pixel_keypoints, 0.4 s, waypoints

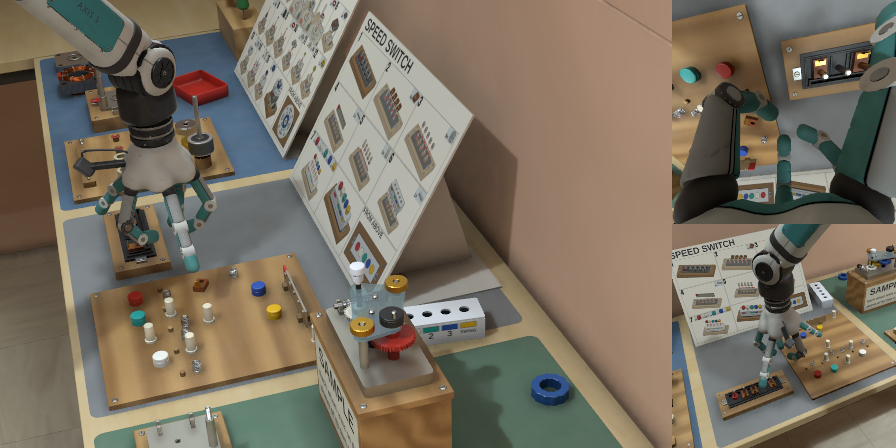R -236 14 1558, 6 86 50, 74 -38 56, 32, tips 0 -24 132, 113 -36 129, 14 19 133, -14 20 133, -111 -36 131. Camera 1642, -6 -86 -50

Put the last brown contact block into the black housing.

R347433474351564469366532481t500500500i500500500m500499500r500500500l498499498
